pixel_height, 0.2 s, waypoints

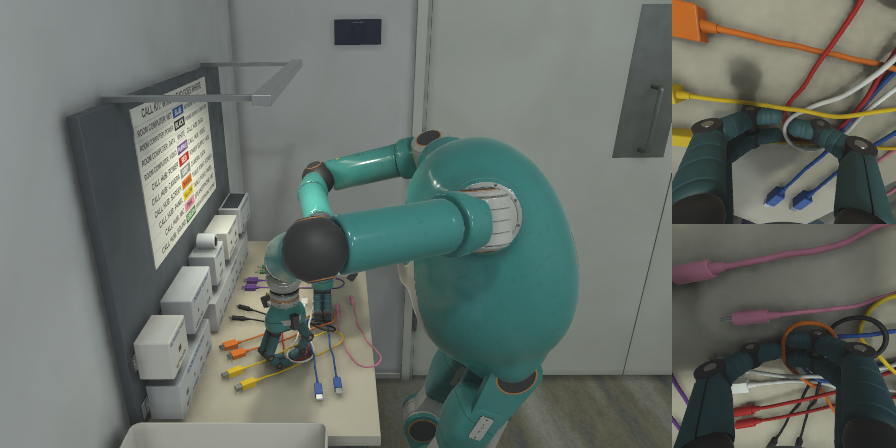R -38 683 1075, 0 100 0, -1 0 -100, 3, tips 0 -10 130, 12 9 131, -12 9 131. L -111 683 903, -1 100 0, 80 1 60, 5, tips 0 13 129, 12 -9 130, -12 -9 130. Base. Camera 682, 0 38 93, 100 1 0

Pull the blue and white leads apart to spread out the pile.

R323316000500500500497t500505500i500495500m500495500 L287361000500500500495t500496500i500505500m500505500 B500500500
